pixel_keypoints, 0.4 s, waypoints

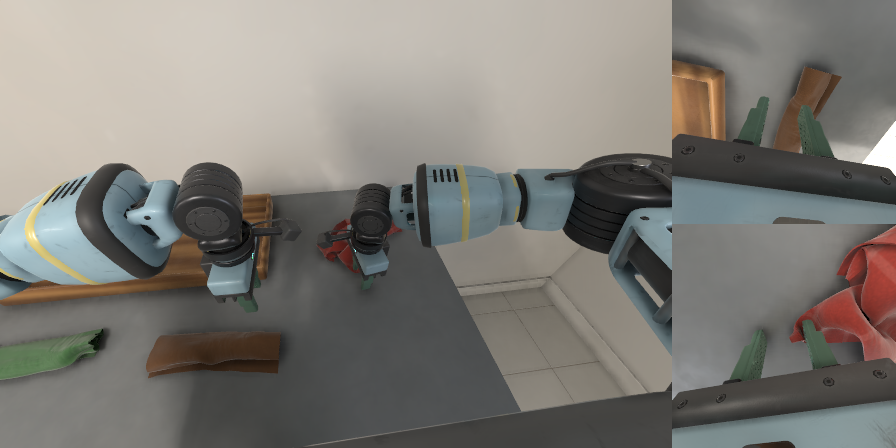R 59 118 588, -2 68 73, -29 -71 65, 44. L -146 122 442, 0 71 70, 11 70 -71, 36. Base. Head -7 45. Camera 510, 0 -71 -70

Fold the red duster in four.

R530528506528591509520561501 L397537502414625502418582501 B500500500 E501500
